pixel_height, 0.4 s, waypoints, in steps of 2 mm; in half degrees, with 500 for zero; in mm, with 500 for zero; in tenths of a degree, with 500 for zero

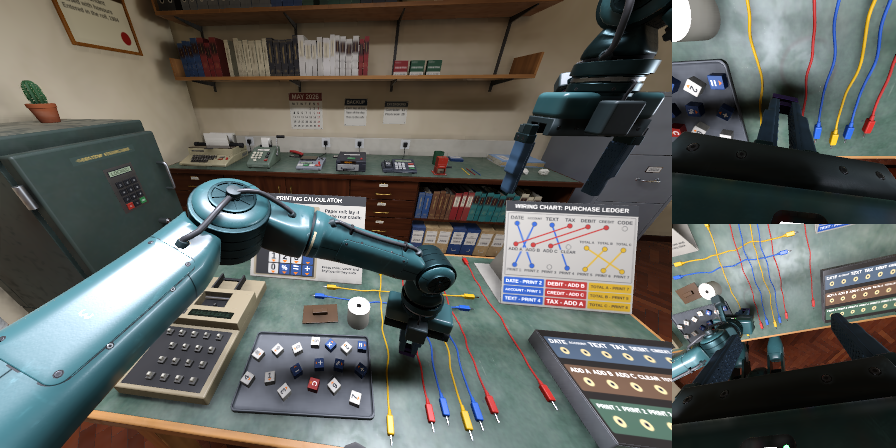R 325 121 321, 0 100 0, 100 0 -7, 110. L 150 452 273, 0 100 0, 94 0 -33, 13. Base. Camera 1318, 0 51 86, 100 0 0

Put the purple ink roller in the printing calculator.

R550184599 L359321453500502500488 B500500500
